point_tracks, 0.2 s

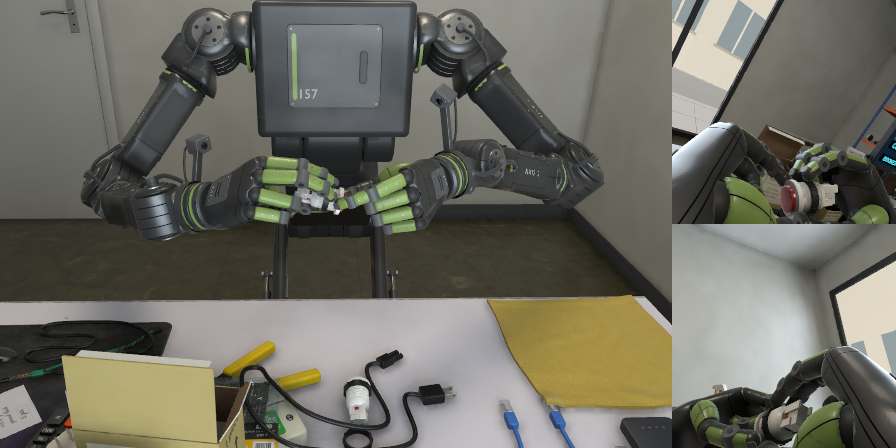R -17 -33 698, 97 20 12, 20 -41 -89, 30, tips 16 23 124, 24 68 125, 6 68 126, -10 40 66, -21 39 59. L 9 -28 702, -96 27 -2, -7 -17 98, 14, tips 17 -27 124, 16 -68 125, 7 -45 63, -10 -43 56, -22 -42 51. Camera 499, 1 -91 -42
0: (221.4, 174.3, 0.683)
1: (317.6, 204.5, 0.721)
2: (325.0, 185.7, 0.676)
3: (0.016, 0.023, 0.124)
4: (0.024, 0.068, 0.125)
5: (0.006, 0.068, 0.126)
6: (-0.010, 0.040, 0.066)
7: (-0.021, 0.039, 0.059)
10: (438.2, 172.7, 0.704)
11: (341.6, 197.9, 0.719)
12: (343.8, 201.6, 0.685)
13: (0.017, -0.027, 0.124)
14: (0.016, -0.068, 0.125)
15: (0.007, -0.045, 0.063)
16: (-0.010, -0.043, 0.056)
17: (-0.022, -0.042, 0.051)

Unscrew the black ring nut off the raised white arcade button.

0: (220.8, 175.1, 0.684)
1: (316.4, 209.9, 0.714)
2: (324.6, 182.3, 0.683)
3: (0.016, 0.028, 0.123)
4: (0.023, 0.066, 0.125)
5: (0.006, 0.065, 0.125)
7: (-0.021, 0.039, 0.058)
10: (442.6, 179.1, 0.685)
11: (343.6, 197.3, 0.710)
12: (343.5, 205.1, 0.692)
13: (0.019, -0.052, 0.116)
14: (0.019, -0.045, 0.117)
15: (0.007, -0.044, 0.064)
17: (-0.021, -0.042, 0.051)
